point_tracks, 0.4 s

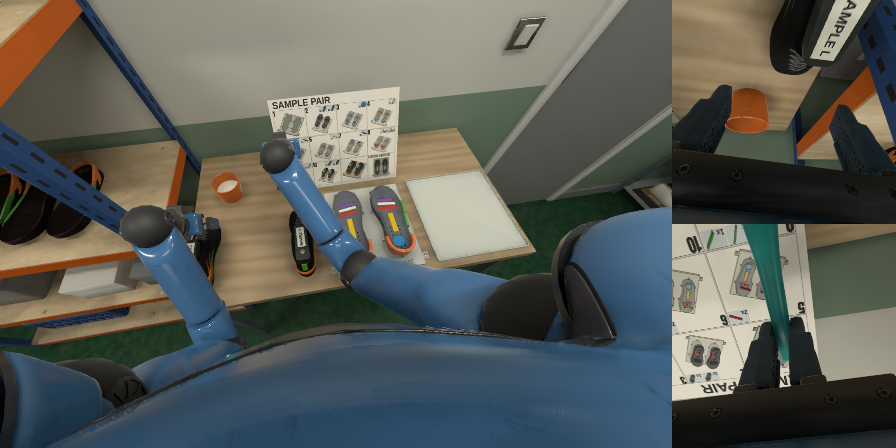R -155 -239 723, -12 -41 90, -99 15 -6, 15. L -382 6 641, -21 1 98, -97 11 -21, 94. Base. Head -10 60. Camera 702, 0 -50 -87
0: (280.8, 150.2, 0.615)
1: (289.9, 144.1, 0.724)
2: (278.5, 145.5, 0.722)
10: (173.8, 225.1, 0.523)
11: (170.5, 227.5, 0.629)
12: (216.7, 222.7, 0.652)
base: (0.000, 0.000, 0.000)
head: (-0.177, 1.049)

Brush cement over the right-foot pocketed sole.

0: (250.9, 156.2, 0.606)
1: (252.1, 142.5, 0.702)
2: (245.3, 144.4, 0.698)
10: (173.9, 225.1, 0.523)
11: (170.5, 227.5, 0.628)
12: (216.7, 222.7, 0.652)
head: (-0.179, 1.048)
